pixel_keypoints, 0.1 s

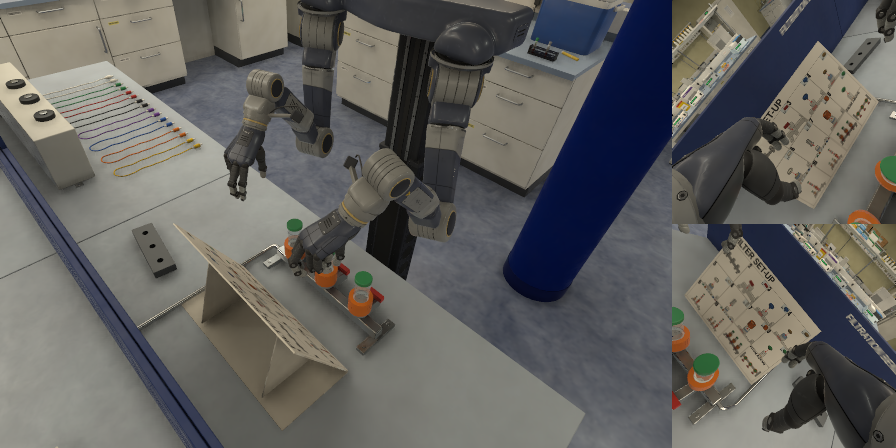R -209 -100 1023, -4 73 68, -44 60 -67, 84, tips 15 -3 125, 23 96 126, 6 96 126, -10 40 66, -22 39 59. L -33 80 811, -4 73 68, 95 -19 26, 56, tips 15 -11 124, 24 -82 126, 6 -82 125, -10 -40 66, -22 -39 59. Base. Camera 895, 4 -73 -68

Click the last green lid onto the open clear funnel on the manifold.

R408375502426421504399455499t500500500i500500500m500500500r500500499l500500500 L483492500502552501463566499t500500500i500500500m500500500r500500500l500500499 B500500500
